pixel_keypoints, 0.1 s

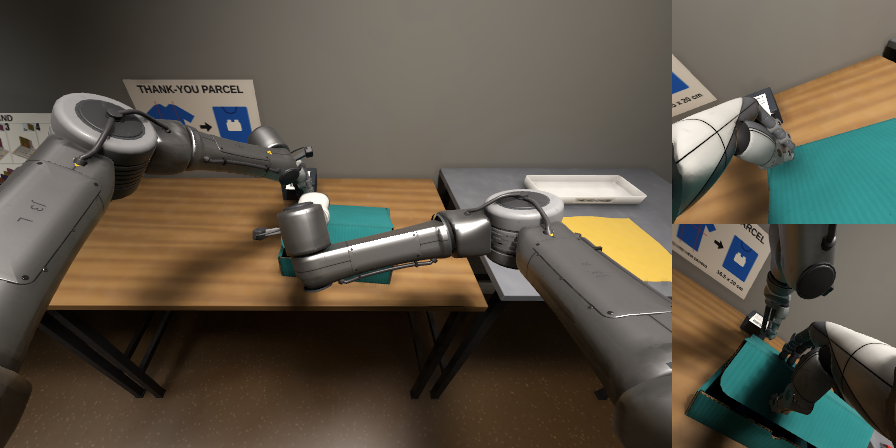R -58 7 700, 2 47 88, 7 -88 47, 57, tips 12 13 134, 25 87 135, 6 87 135, -11 83 131. L -83 -88 866, 31 78 55, 3 57 -82, 0, tips 18 -45 134, 25 -56 135, 6 -56 135, -11 -55 132. Base. Head 0 42. Camera 1444, 0 -74 -67

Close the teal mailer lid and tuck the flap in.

R470463502475520507477486496t498503500i500499500m500499500r500500500 L462405513476460512476455512t502479491i497512495m500506497r500500500 B500500500
